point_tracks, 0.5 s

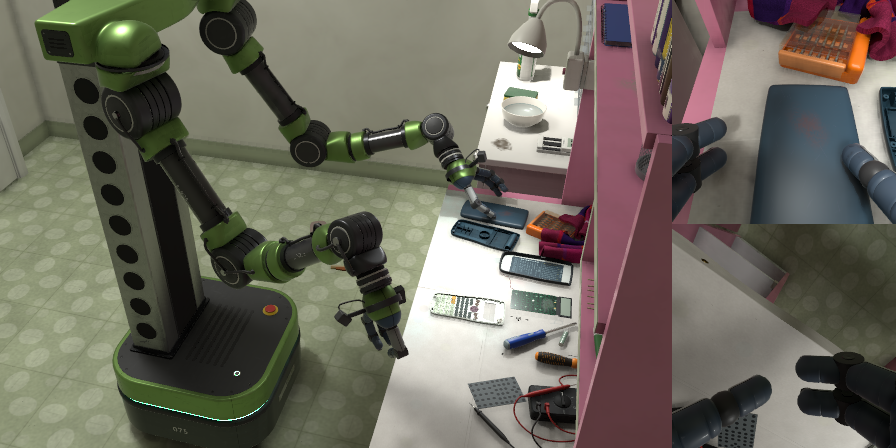R 97 235 1320, 16 82 55, -41 -45 79, 15, tips 0 -16 130, 12 16 131, -12 15 130. L 408 -58 1826, 77 62 15, -38 63 -68, 81, tips 0 50 145, 12 -48 146, -12 -48 146. Camera 1064, -3 -81 -59
0: (379.7, 300.7, 1.255)
1: (392.2, 355.8, 1.306)
2: (383.4, 344.7, 1.334)
3: (0.000, -0.016, 0.130)
4: (0.012, 0.016, 0.131)
5: (-0.012, 0.015, 0.130)
10: (459.6, 170.5, 1.808)
11: (490.0, 212.5, 1.791)
12: (498.9, 188.4, 1.860)
13: (0.000, 0.050, 0.145)
14: (0.012, -0.048, 0.146)
15: (-0.012, -0.048, 0.146)

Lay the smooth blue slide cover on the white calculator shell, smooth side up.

0: (375.1, 305.5, 1.243)
1: (387.4, 361.2, 1.294)
2: (379.1, 349.6, 1.322)
3: (0.000, -0.017, 0.130)
10: (459.9, 169.6, 1.802)
11: (489.7, 213.3, 1.782)
12: (499.8, 185.9, 1.859)
13: (0.000, 0.057, 0.145)
14: (0.012, -0.055, 0.146)
15: (-0.012, -0.055, 0.146)
